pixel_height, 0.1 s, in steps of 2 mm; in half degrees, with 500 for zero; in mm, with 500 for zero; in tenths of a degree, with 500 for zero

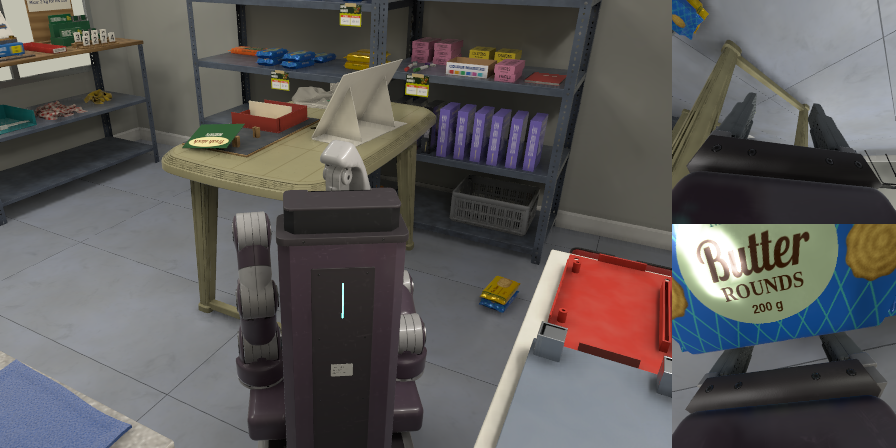R 151 1342 1606, 0 100 1, -81 0 58, 90. L -252 996 1440, -8 88 47, -99 0 -17, 74. Base. Camera 1370, 0 45 90, 100 -1 0

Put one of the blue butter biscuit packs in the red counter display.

R369356013500493500500 L254301187 B500500500
